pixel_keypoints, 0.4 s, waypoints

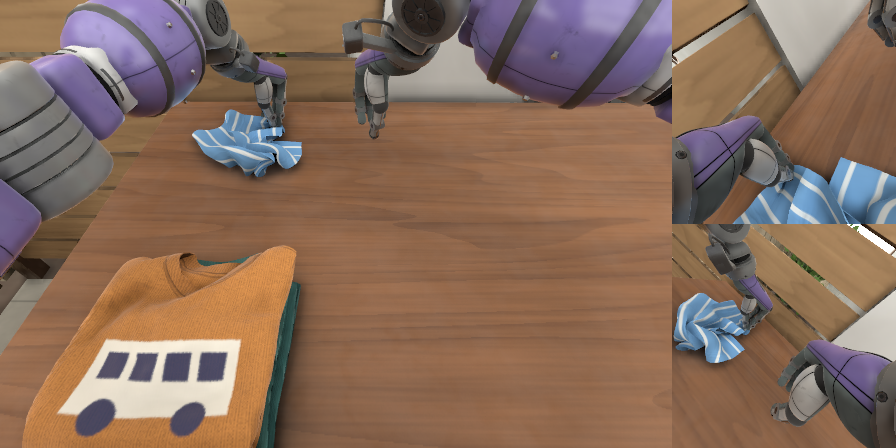R 53 -159 494, 0 66 75, -25 -73 64, 26, tips 15 27 124, 21 67 125, 4 67 125, -13 68 122. L -120 -206 623, 0 65 76, -50 66 -56, 0, tips 16 -42 125, 21 -50 125, 4 -49 126, -13 -47 122. Base. Head 0 49. Camera 349, 0 -66 -75

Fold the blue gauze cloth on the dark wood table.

R540222500537360497528335503t500500500i500500500m500500500r500500500 L421226453431331467437323466t501484494i499507497m500506497r500500500 B500500500
